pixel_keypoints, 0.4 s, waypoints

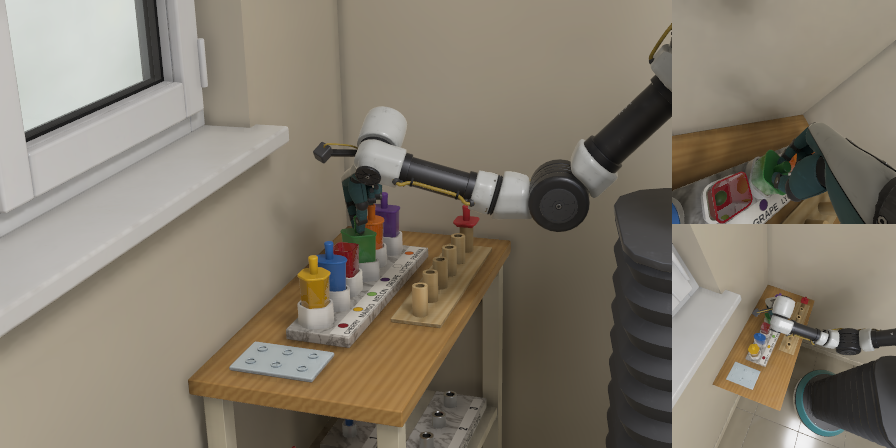R 39 -1 1991, 4 94 35, -30 -32 90, 4, tips 15 32 124, 16 58 126, 7 45 64, -10 42 57, -22 41 52. Base. Camera 809, -5 -94 -34

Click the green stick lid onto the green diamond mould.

R518392498525491494517481501t500489500i499513499m500499503r501499502l501499503 B500500500
